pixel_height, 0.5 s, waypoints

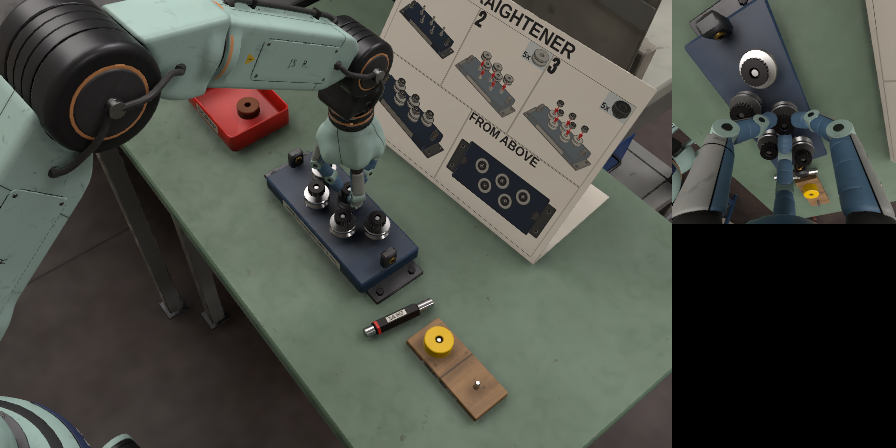R 16 798 620, 0 100 0, 95 0 -31, 20, tips 0 -18 146, 15 9 146, -15 10 147. Base. Camera 876, 0 82 57, 100 1 0

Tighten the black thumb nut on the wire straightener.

R349185079500627500485t500510496i488493494m513490493 B500500500
